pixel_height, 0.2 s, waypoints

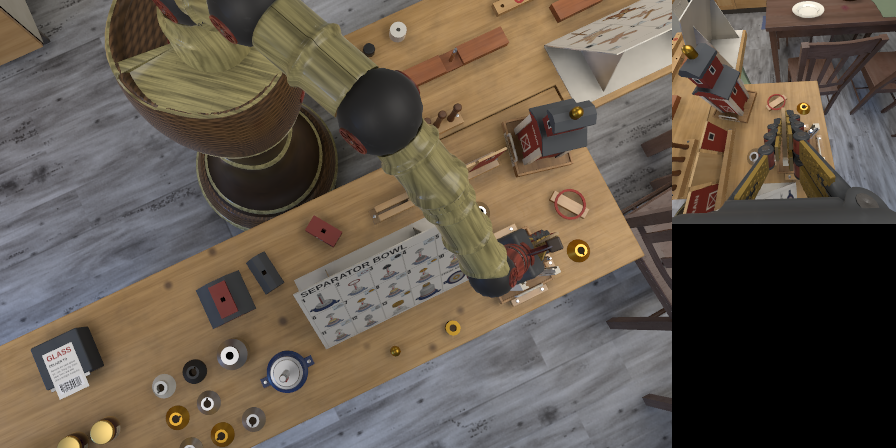R 436 1232 116, 60 74 29, 42 0 -91, 5. Base. Camera 1511, 0 99 12, 100 0 0

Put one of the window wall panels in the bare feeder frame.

R539240250500499501495 B500500500
